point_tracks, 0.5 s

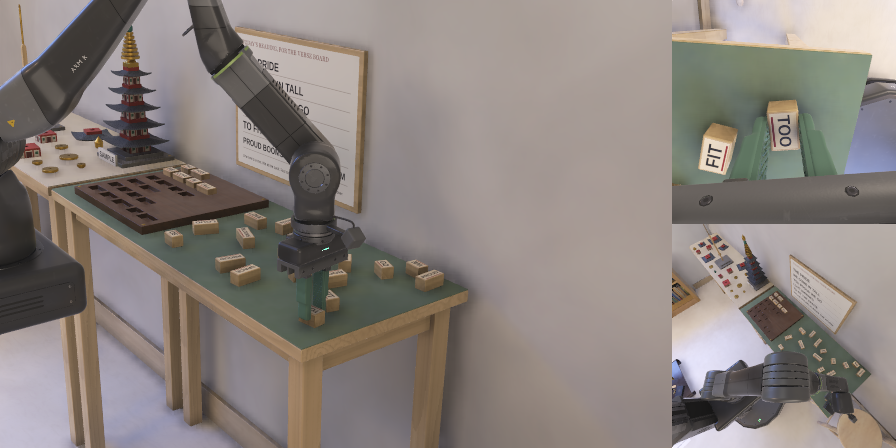R -38 132 1283, -3 94 34, -66 23 -71, 23. Base. Camera 1324, 3 -94 -34
0: (312.6, 235.8, 1.242)
1: (320.3, 303.0, 1.298)
2: (301.5, 311.4, 1.267)
base: (0.000, 0.000, 0.000)

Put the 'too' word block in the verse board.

0: (309.5, 217.2, 1.242)
1: (314.4, 286.4, 1.294)
2: (301.3, 292.0, 1.272)
